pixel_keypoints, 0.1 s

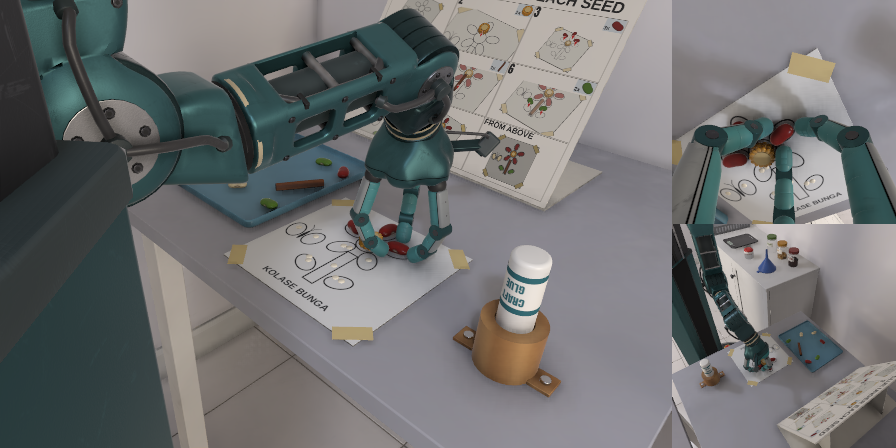R 77 22 639, -3 85 52, -28 49 -82, 27, tips 0 -22 152, 19 11 152, -19 11 152. Base. Camera 366, 3 -85 -52

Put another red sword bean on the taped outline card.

R574378494567503497559536491t500500500i500500500m499500500 B500500500
